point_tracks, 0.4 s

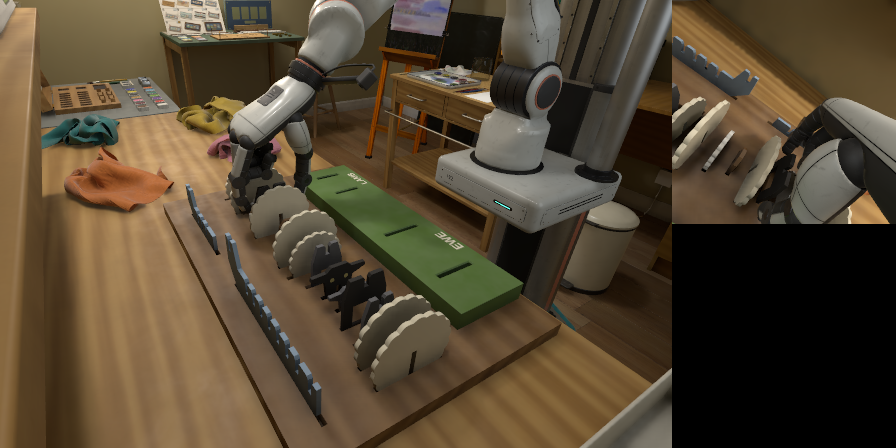R -110 -47 705, -3 85 52, -85 25 -46, 51, tips 22 17 177, 21 116 178, 9 62 105, -14 57 94, -31 55 84. Camera 405, 3 -85 -52
0: (267.1, 127.5, 0.643)
1: (289.6, 191.0, 0.722)
2: (251.6, 200.1, 0.689)
3: (0.022, 0.017, 0.177)
4: (0.021, 0.116, 0.178)
5: (0.009, 0.062, 0.105)
6: (-0.014, 0.057, 0.094)
7: (-0.031, 0.055, 0.084)

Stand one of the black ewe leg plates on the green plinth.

0: (267.1, 127.4, 0.643)
1: (282.4, 192.7, 0.715)
2: (259.2, 198.2, 0.695)
3: (0.022, 0.033, 0.177)
4: (0.021, 0.099, 0.178)
6: (-0.014, 0.057, 0.093)
7: (-0.030, 0.055, 0.084)
